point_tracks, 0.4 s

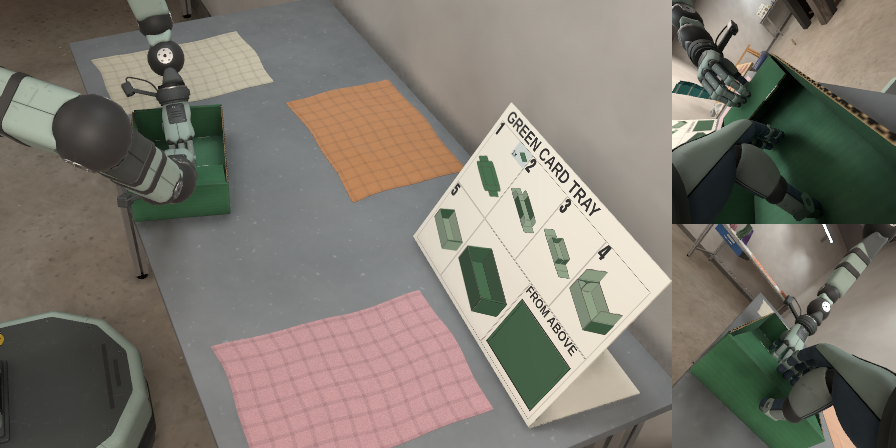R -289 -70 1408, -6 46 88, -13 -88 45, 38, tips 13 14 105, 18 65 106, 3 66 105, -11 65 102. L -313 -125 1551, 0 75 66, -28 -63 72, 81, tips 12 11 102, 18 -89 104, 3 -90 105, -11 -90 102. Base. Camera 982, 2 -73 -68
0: (166.8, 147.7, 1.302)
1: (175.8, 198.1, 1.395)
2: (174.7, 170.3, 1.421)
3: (0.013, 0.014, 0.105)
4: (0.018, 0.065, 0.106)
5: (0.003, 0.066, 0.105)
6: (-0.011, 0.065, 0.102)
10: (169.0, 109.0, 1.472)
11: (174.4, 145.9, 1.588)
12: (181.2, 174.9, 1.515)
13: (0.012, 0.011, 0.102)
14: (0.018, -0.089, 0.104)
15: (0.003, -0.090, 0.105)
16: (-0.011, -0.090, 0.102)
base: (0.000, 0.000, 0.000)

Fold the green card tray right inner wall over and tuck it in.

0: (168.7, 145.1, 1.323)
1: (176.9, 201.7, 1.403)
2: (176.4, 177.0, 1.437)
4: (0.018, 0.064, 0.106)
5: (0.003, 0.065, 0.105)
10: (169.4, 113.0, 1.481)
11: (174.5, 150.2, 1.594)
12: (180.9, 177.3, 1.527)
13: (0.012, 0.005, 0.103)
15: (0.003, -0.083, 0.107)
16: (-0.010, -0.089, 0.102)
